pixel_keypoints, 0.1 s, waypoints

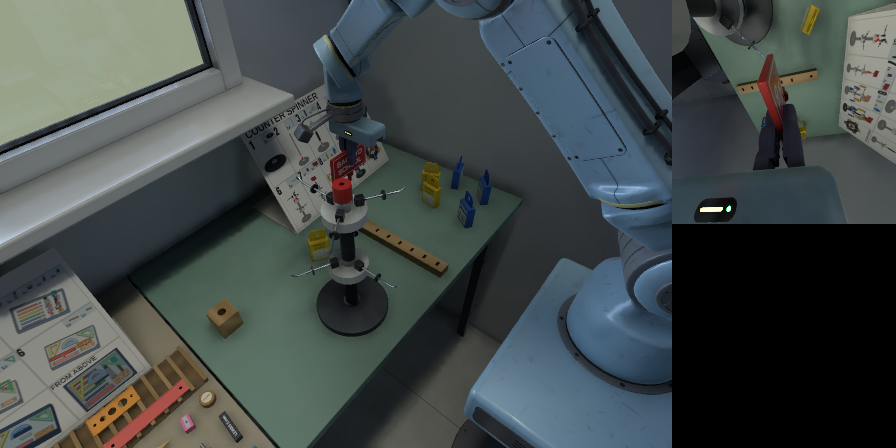R 23 -133 773, 6 74 67, -73 -42 54, 5. Base. Camera 738, -8 -72 -69

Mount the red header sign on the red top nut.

R500263314508371339500366337 B500499500
